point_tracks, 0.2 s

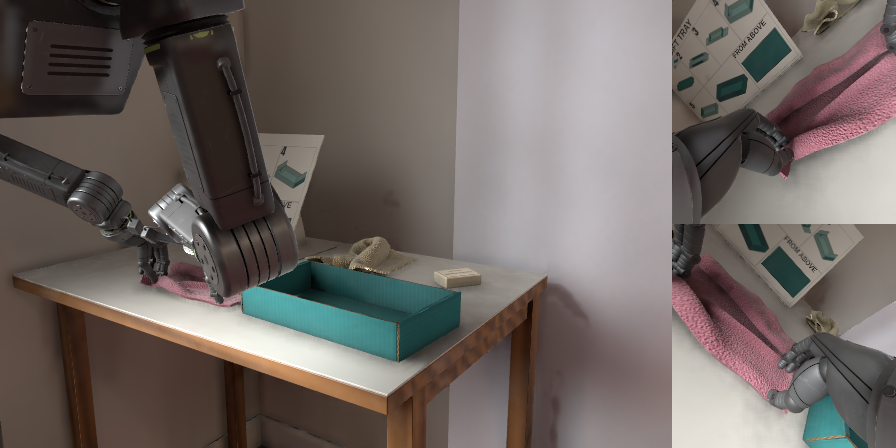R -189 121 1048, 7 95 30, 48 -30 83, 31, tips 12 19 104, 18 61 105, 3 64 105, -10 61 102, -23 63 92. L -343 104 1138, 4 97 24, -45 24 -86, 0, tips 15 -40 101, 18 -52 106, 4 -50 105, -10 -44 103, -23 -46 92. Base. Camera 1082, -1 -98 -20
0: (217.5, 226.8, 1.012)
1: (216.6, 298.4, 1.026)
2: (235.2, 286.8, 1.069)
3: (0.012, 0.019, 0.104)
4: (0.018, 0.061, 0.105)
5: (0.003, 0.064, 0.105)
6: (-0.010, 0.061, 0.102)
7: (-0.023, 0.063, 0.092)
10: (145.6, 216.5, 1.109)
11: (149.2, 280.0, 1.130)
12: (156.7, 276.6, 1.147)
13: (0.015, -0.040, 0.101)
14: (0.018, -0.052, 0.106)
15: (0.004, -0.050, 0.105)
16: (-0.010, -0.044, 0.103)
17: (-0.023, -0.046, 0.092)
base: (0.000, 0.000, 0.000)

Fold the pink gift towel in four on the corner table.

0: (220.3, 228.6, 1.018)
1: (214.3, 302.4, 1.022)
2: (240.6, 286.9, 1.083)
3: (0.015, 0.001, 0.104)
4: (0.018, 0.066, 0.105)
5: (0.003, 0.067, 0.105)
6: (-0.010, 0.066, 0.102)
7: (-0.023, 0.068, 0.092)
10: (145.6, 216.9, 1.110)
11: (149.0, 280.4, 1.130)
12: (156.6, 277.1, 1.148)
13: (0.020, -0.072, 0.076)
14: (0.017, -0.025, 0.092)
15: (0.004, -0.036, 0.099)
16: (-0.010, -0.044, 0.102)
